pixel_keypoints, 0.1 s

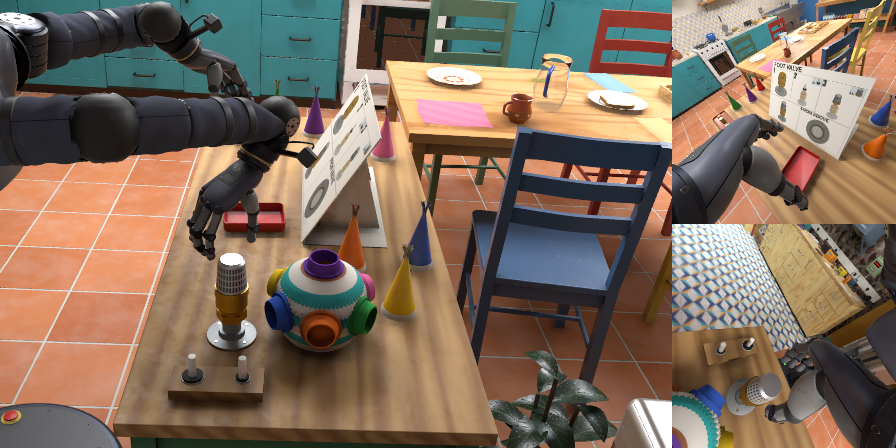R -176 32 1163, -7 87 50, -74 29 -60, 69, tips 15 5 124, 21 88 125, 4 89 125, -12 89 122, -27 90 109. L -212 -240 1423, 26 91 33, -45 42 -79, 96, tips 15 12 123, 21 -106 124, 4 -106 125, -13 -107 122, -28 -104 102. Base. Camera 1615, 7 -86 -50

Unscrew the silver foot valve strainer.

R395453511414537508376559514t500505500i500495500m500496500r500496500l500495501 L377237500 B500500500
